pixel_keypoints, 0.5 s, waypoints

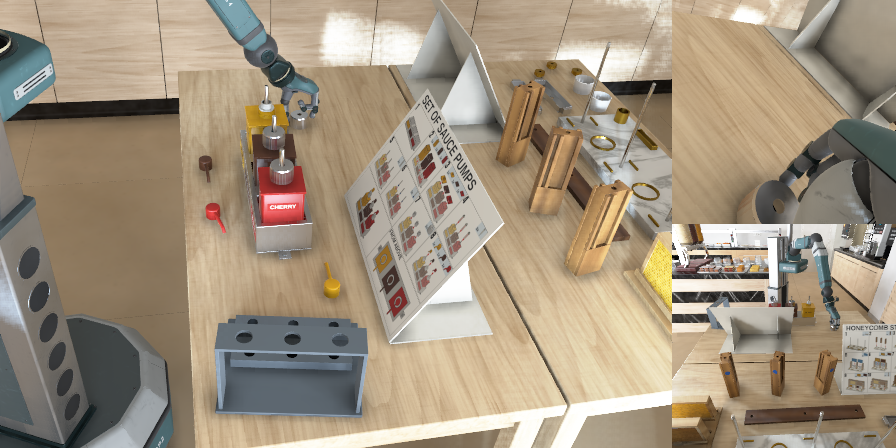R -90 -270 1714, -10 72 68, 91 -22 36, 34, tips 15 13 125, 15 81 125, 6 44 74. Base. Camera 1723, 7 -77 -64

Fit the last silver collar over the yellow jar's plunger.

R466275500458339503468335497t502517498i501482498m500500496 B500500500
